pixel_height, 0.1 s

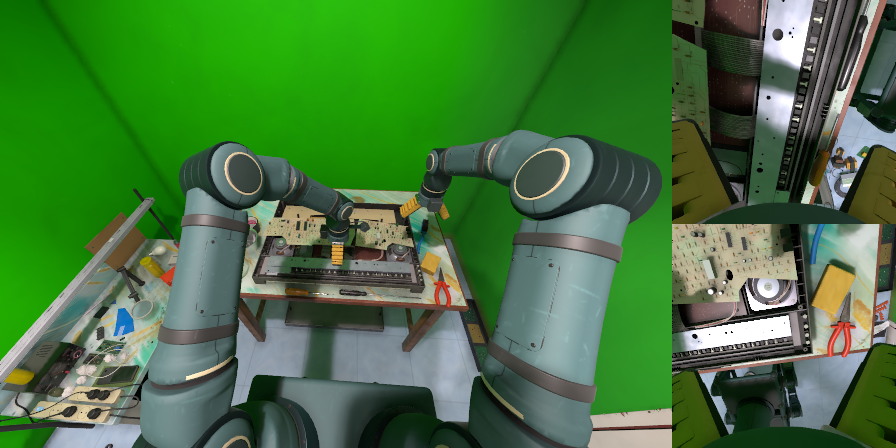R 279 505 518, 0 100 0, 100 0 -6, 87. L 8 618 472, 0 100 0, -6 0 -100, 87. Camera 776, 0 72 69, 100 0 0

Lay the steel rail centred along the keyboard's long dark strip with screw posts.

done
